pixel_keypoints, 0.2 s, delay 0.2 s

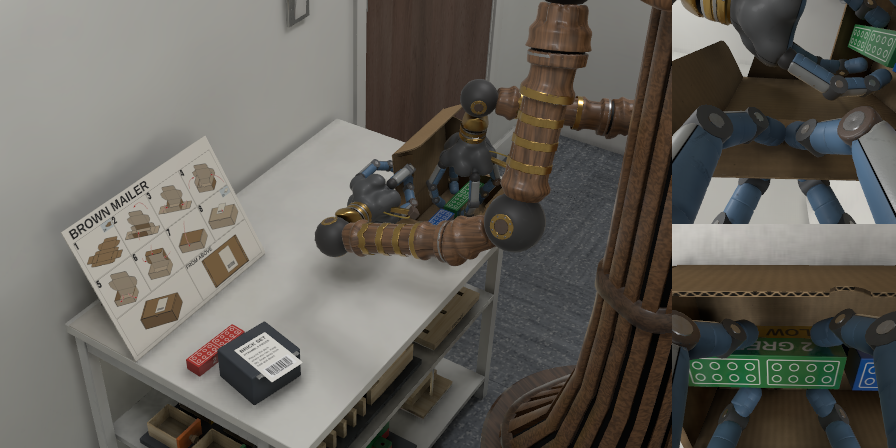R 291 -57 2384, -7 76 64, -98 8 -20, 68, tips 0 -44 179, 44 0 179, 0 44 179, -44 0 179. L 150 -110 2279, 54 -48 68, 69 72 -4, 8, tips 0 14 173, 14 3 172, -1 -14 174, -14 -1 173. Base. Camera 1445, -1 -80 -60

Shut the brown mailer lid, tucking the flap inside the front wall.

R630401500637461499608464501t500510500i490500501m500489500r511500500 L538465501569433501562423501t499486491i480485486m503518488r522518483 B500500500
